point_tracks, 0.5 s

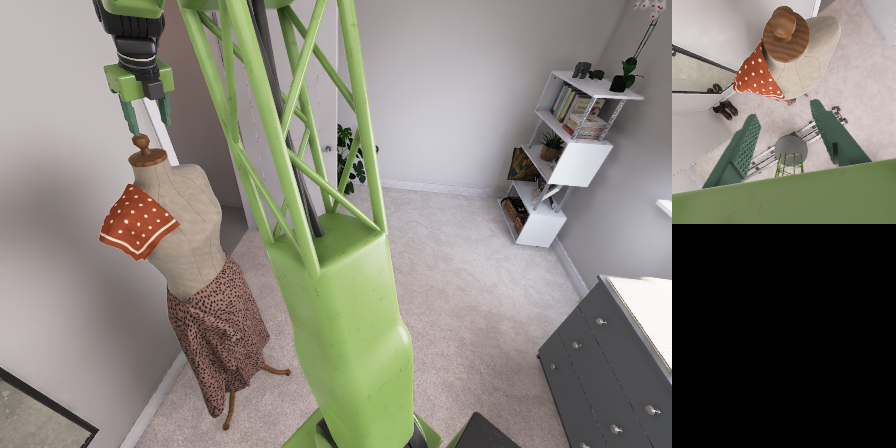R -435 -230 679, -30 61 73, 53 -53 66, 66. Base. Camera 1904, 0 -78 -63
0: (140.0, 74.8, 0.591)
1: (131.7, 131.2, 0.650)
2: (166.7, 119.8, 0.708)
base: (0.000, 0.000, 0.000)

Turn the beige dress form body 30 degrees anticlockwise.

0: (143.5, 74.3, 0.573)
1: (134.9, 132.5, 0.632)
2: (170.5, 120.8, 0.690)
